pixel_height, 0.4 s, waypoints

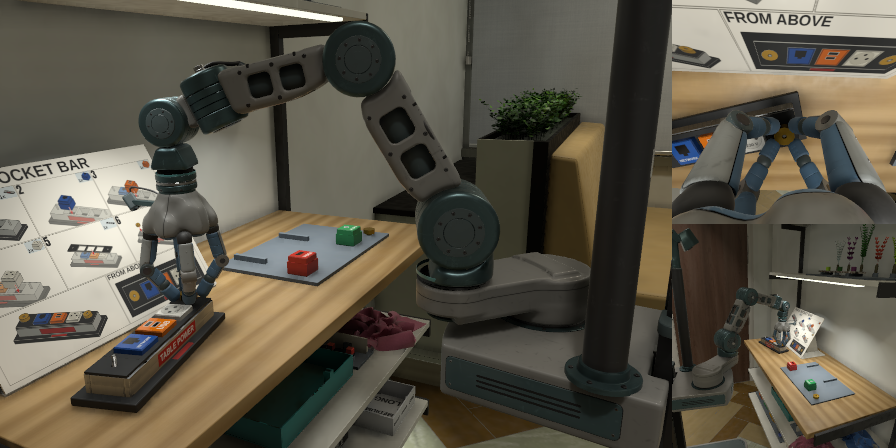R -242 326 829, 0 100 0, 94 0 34, 24, tips 0 -21 157, 21 0 157, 0 22 158, -22 0 156. Base. Camera 392, -1 26 96, 100 2 0

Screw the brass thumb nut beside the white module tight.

R186284072500440500508t500496500i505500500m500504500r496500500 B500500500
